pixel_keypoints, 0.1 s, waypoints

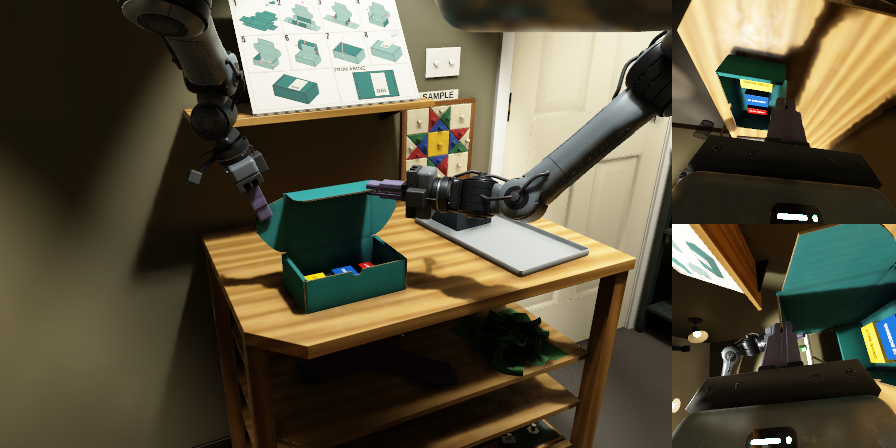R 76 -73 1010, -92 -12 37, 3 93 37, 2. L -144 -23 989, 35 81 47, -37 -34 86, 2. Base. Camera 1308, -3 -93 -37

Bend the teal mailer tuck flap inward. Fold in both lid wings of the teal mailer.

R595452499536427495537462505 L399403500426480497428483502 B500500500
